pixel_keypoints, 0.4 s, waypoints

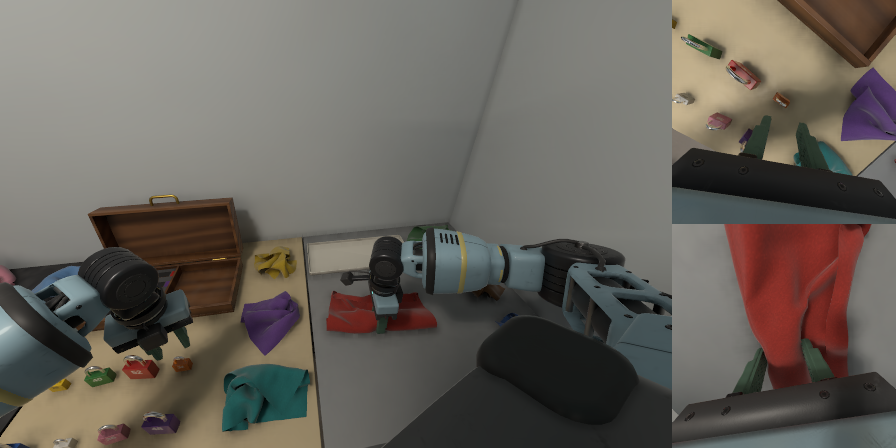R 109 245 645, 0 83 55, -5 -55 83, 48. L -320 239 488, -6 78 62, 85 -29 44, 36. Base. Head -31 34. Camera 1401, 0 -82 -57

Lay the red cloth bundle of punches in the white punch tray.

R546590497544654504539624492 L311629500 B500500500
